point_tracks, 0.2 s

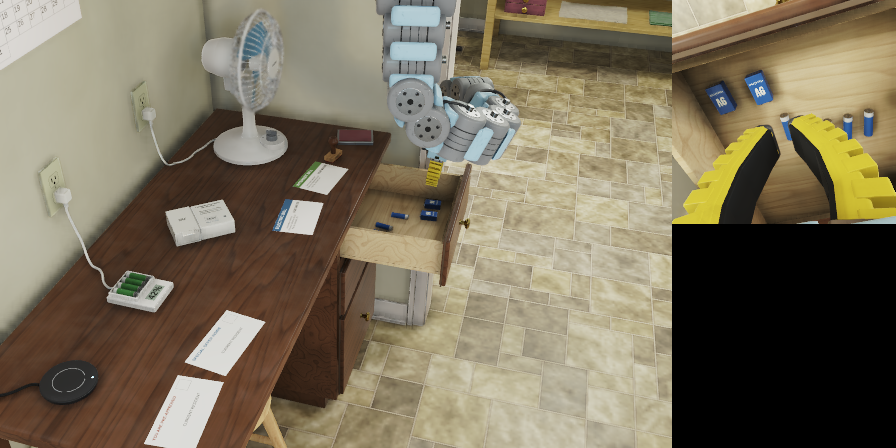R 262 -118 2081, -11 79 61, -28 56 -78, 12. Base. Camera 1262, 0 -81 -58
0: (440.4, 141.7, 2.008)
1: (432.8, 176.4, 2.094)
2: (430.6, 182.6, 2.068)
base: (0.000, 0.000, 0.000)

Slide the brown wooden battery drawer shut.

0: (462.4, 148.4, 1.989)
1: (450.6, 182.8, 2.073)
2: (448.9, 188.2, 2.052)
